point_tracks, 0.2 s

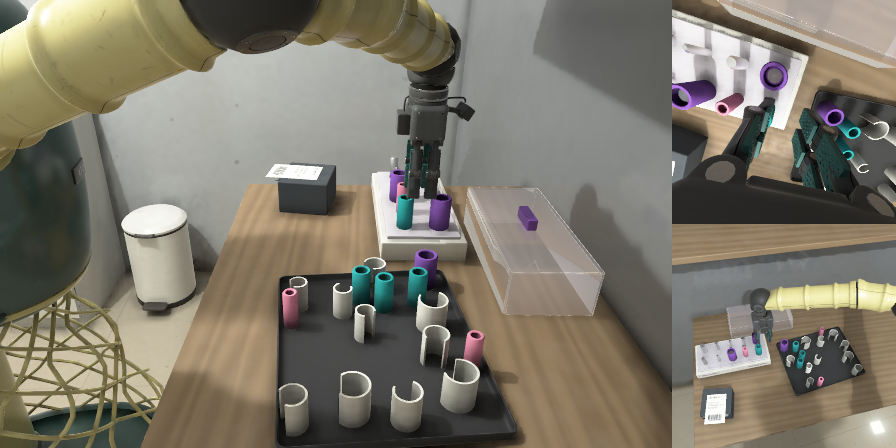R 150 -72 938, -1 88 47, -1 47 -88, 35. Base. Camera 526, 0 -88 -47
0: (425.3, 116.2, 0.881)
1: (417.4, 176.1, 0.962)
2: (421.5, 188.7, 0.913)
base: (0.000, 0.000, 0.000)

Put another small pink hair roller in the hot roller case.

0: (434.1, 125.7, 0.835)
1: (425.5, 187.9, 0.915)
2: (429.4, 201.8, 0.866)
